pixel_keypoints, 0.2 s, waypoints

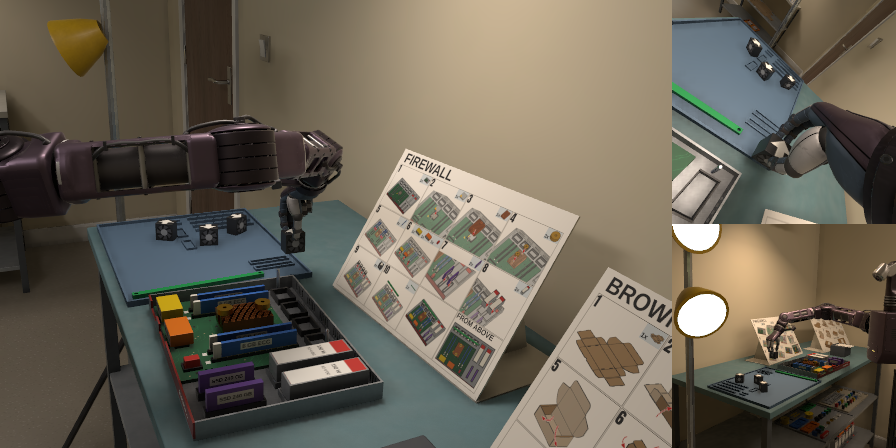R -84 14 1248, -4 94 35, -39 -33 86, 23, tips 12 20 104, 20 55 106, 5 56 105, -9 36 47, -18 35 43. Base. Camera 554, 4 -94 -34

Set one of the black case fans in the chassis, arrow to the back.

R465429440462529444464520438t502517495i499491497m499493497r501499500l501499500 B500500500
